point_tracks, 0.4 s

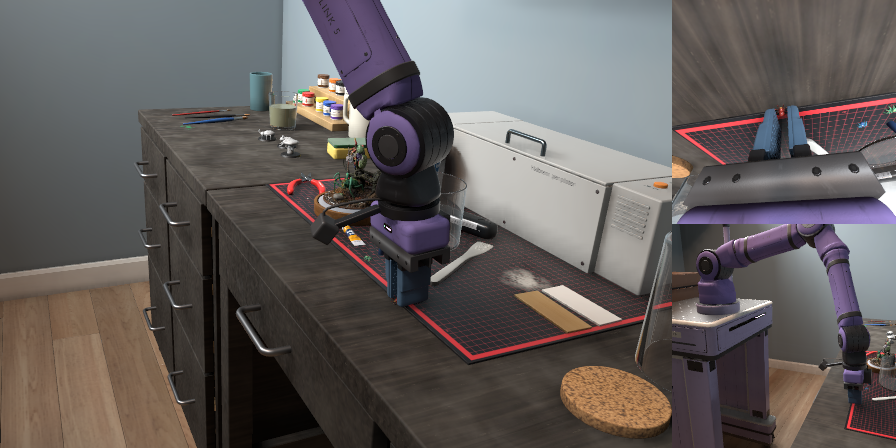R 86 78 774, 3 92 40, -42 -35 84, 13. Camera 358, 5 -93 -36
0: (407.9, 195.0, 0.727)
1: (413.9, 294.2, 0.761)
2: (399.8, 282.4, 0.788)

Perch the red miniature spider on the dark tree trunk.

0: (402.7, 190.1, 0.721)
1: (412.4, 288.4, 0.758)
2: (399.5, 277.6, 0.783)
